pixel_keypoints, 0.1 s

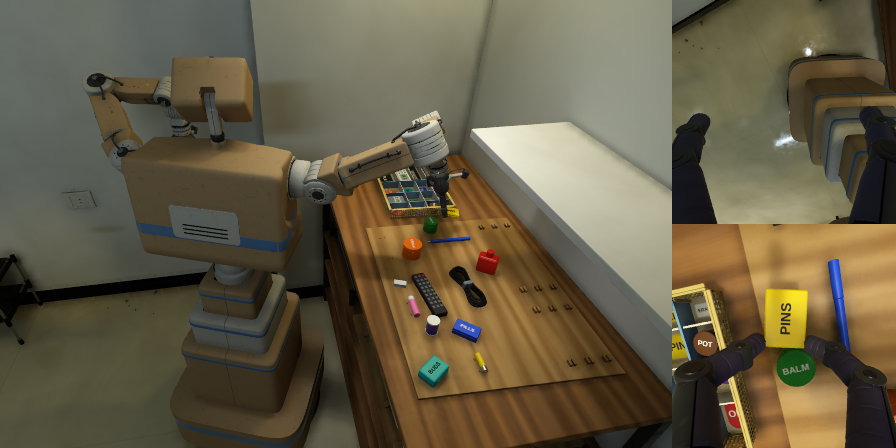R 350 -48 1386, 26 74 62, -11 66 -74, 30, tips 0 -23 146, 0 24 146. L -526 -194 1555, -1 80 60, 98 13 -15, 126, tips 0 75 146, 0 -74 147. Base. Camera 882, 1 -80 -60

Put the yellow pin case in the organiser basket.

R600422507603461505601472515t500513496i500481493 L348374500373422500336416500 B500500500
